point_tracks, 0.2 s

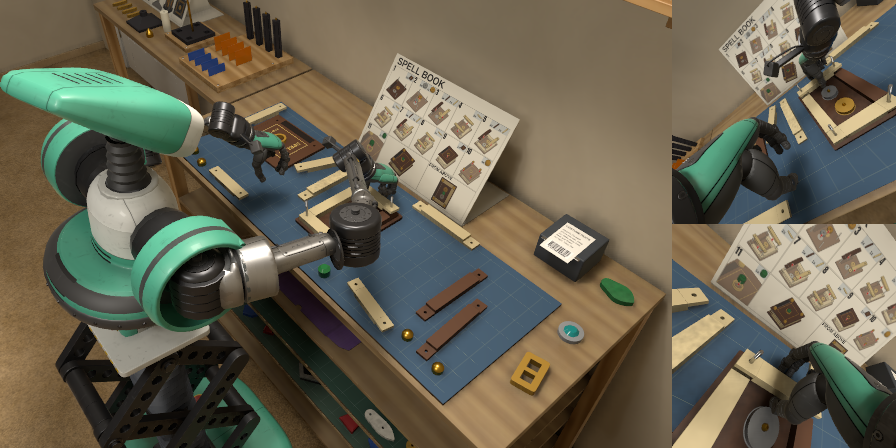R 103 -71 1572, 0 72 69, 77 -44 46, 36, tips 15 21 124, 24 73 125, 6 73 125, -10 41 66, -22 39 59. L -160 -126 1488, 0 72 70, -77 45 -46, 36, tips 15 -21 124, 23 -72 125, 6 -73 125, -10 -41 66, -22 -39 59. Base. Camera 1081, 0 -72 -70
0: (376.5, 159.7, 1.489)
1: (366.4, 200.6, 1.559)
2: (382.3, 191.5, 1.585)
3: (0.015, 0.021, 0.124)
4: (0.024, 0.073, 0.125)
5: (0.006, 0.073, 0.125)
6: (-0.010, 0.041, 0.066)
7: (-0.022, 0.039, 0.059)
10: (266.6, 132.3, 1.404)
11: (261.0, 176.8, 1.475)
12: (279.5, 167.5, 1.501)
13: (0.015, -0.021, 0.124)
14: (0.023, -0.072, 0.125)
15: (0.006, -0.073, 0.125)
16: (-0.010, -0.041, 0.066)
17: (-0.022, -0.039, 0.059)
base: (0.000, 0.000, 0.000)

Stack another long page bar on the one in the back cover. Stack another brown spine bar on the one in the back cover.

0: (376.2, 159.7, 1.488)
1: (366.0, 200.7, 1.558)
2: (382.0, 191.5, 1.584)
4: (0.023, 0.073, 0.125)
7: (-0.021, 0.039, 0.059)
10: (266.6, 132.3, 1.405)
11: (261.0, 176.8, 1.475)
12: (279.6, 167.5, 1.501)
17: (-0.021, -0.039, 0.060)
